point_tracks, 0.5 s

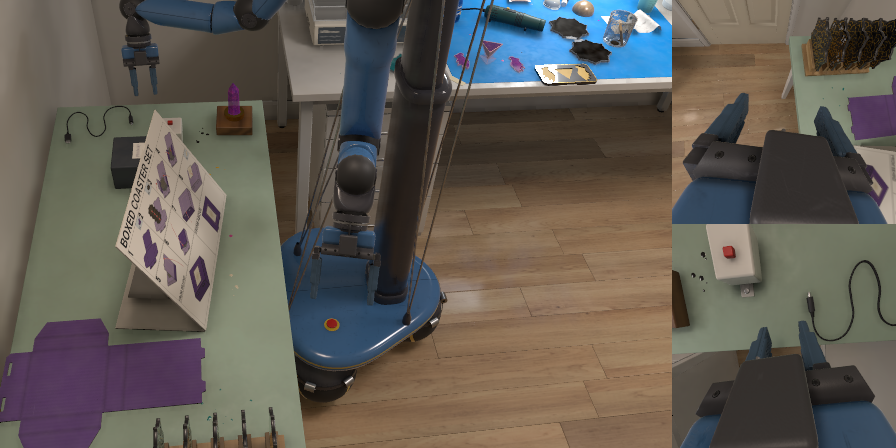R -529 -372 1998, 3 91 42, -97 12 -21, 40. L 12 131 1334, -11 99 7, -99 -11 3, 94. Base. Camera 1288, 6 -69 -72
0: (138.5, 45.5, 1.948)
1: (155.6, 88.3, 2.004)
2: (133.4, 90.1, 1.992)
10: (348.7, 229.6, 1.326)
11: (310.9, 290.1, 1.336)
12: (371.9, 297.3, 1.333)
base: (0.000, 0.000, 0.000)

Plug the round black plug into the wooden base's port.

0: (139.0, 45.1, 1.948)
1: (156.0, 88.0, 2.004)
2: (133.8, 89.7, 1.992)
10: (349.4, 229.2, 1.326)
11: (311.5, 289.7, 1.336)
12: (372.5, 296.9, 1.333)
base: (0.039, 0.004, 0.030)
